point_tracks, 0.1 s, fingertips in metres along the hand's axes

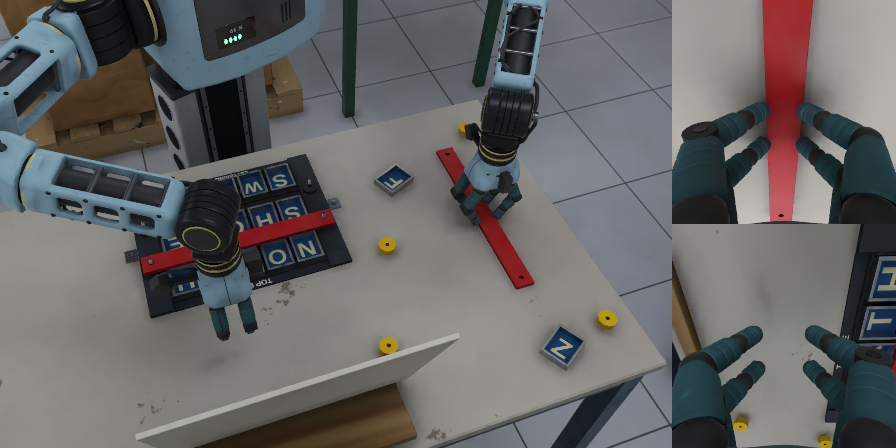R -149 129 952, 1 63 78, -32 -74 59, 36, tips 19 -26 131, 19 26 131, -19 26 131, -19 -26 131. L 255 -28 1156, 1 63 78, 95 -26 20, 22, tips 19 19 129, 19 -20 130, -19 -20 130, -19 19 130. Base. Camera 900, 0 -63 -78
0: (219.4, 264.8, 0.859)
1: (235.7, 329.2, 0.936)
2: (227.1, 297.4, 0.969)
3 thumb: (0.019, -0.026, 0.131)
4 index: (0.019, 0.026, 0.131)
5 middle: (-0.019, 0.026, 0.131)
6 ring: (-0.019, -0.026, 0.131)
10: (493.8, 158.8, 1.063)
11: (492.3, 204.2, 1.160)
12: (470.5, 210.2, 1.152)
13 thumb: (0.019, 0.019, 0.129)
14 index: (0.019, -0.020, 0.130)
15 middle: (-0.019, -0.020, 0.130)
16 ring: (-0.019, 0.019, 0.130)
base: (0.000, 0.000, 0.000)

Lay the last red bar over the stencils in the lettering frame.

0: (219.7, 264.9, 0.859)
1: (235.9, 329.4, 0.936)
2: (227.2, 297.5, 0.969)
5 middle: (-0.019, 0.027, 0.131)
6 ring: (-0.019, -0.027, 0.131)
10: (494.3, 157.1, 1.060)
11: (486.9, 204.0, 1.156)
12: (476.5, 206.9, 1.152)
13 thumb: (0.019, -0.006, 0.117)
14 index: (0.019, 0.021, 0.104)
15 middle: (-0.019, 0.021, 0.104)
16 ring: (-0.019, -0.023, 0.103)
